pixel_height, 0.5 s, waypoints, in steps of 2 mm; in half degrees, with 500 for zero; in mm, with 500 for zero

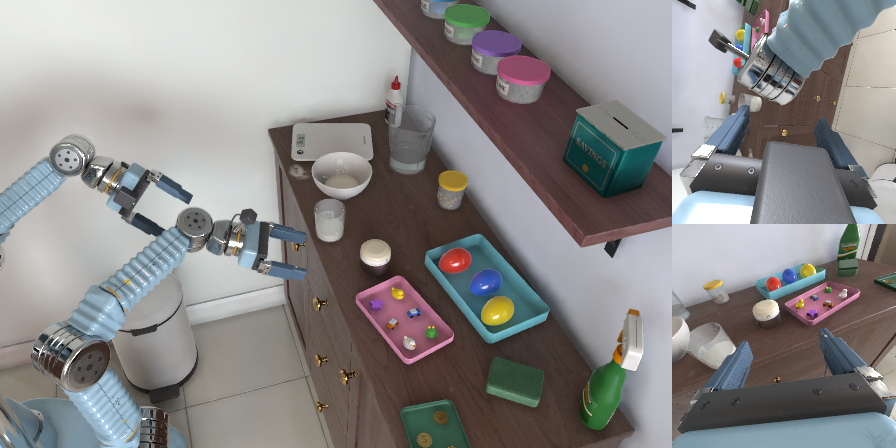R -66 921 882, 94 35 3, 3 0 -100, 94. L -325 854 928, 81 57 -15, -59 78 -20, 94. Camera 1804, 1 69 73, 100 -1 0

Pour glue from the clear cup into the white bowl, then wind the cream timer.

done
